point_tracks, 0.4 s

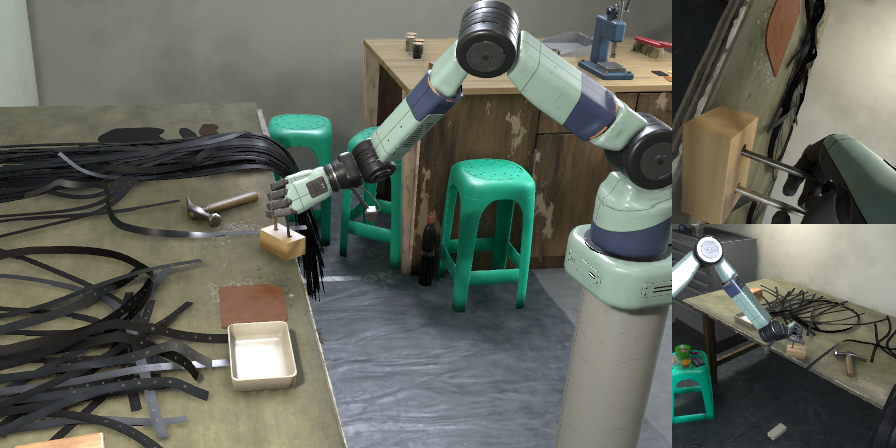R -134 -30 1707, -78 23 58, -49 35 -80, 6, tips 17 32 106, 18 62 108, 6 44 74, -10 40 66, -21 39 59. Camera 767, 3 -91 -41
0: (315.2, 194.4, 1.638)
1: (274.3, 206.6, 1.718)
2: (267.5, 210.8, 1.697)
3: (0.017, 0.032, 0.106)
4: (0.018, 0.062, 0.108)
5: (0.006, 0.044, 0.074)
6: (-0.010, 0.040, 0.066)
7: (-0.021, 0.039, 0.059)

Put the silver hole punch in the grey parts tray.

0: (314.3, 198.2, 1.643)
1: (273.2, 210.2, 1.722)
2: (266.9, 214.2, 1.702)
3: (0.018, 0.034, 0.106)
4: (0.018, 0.060, 0.108)
6: (-0.010, 0.040, 0.065)
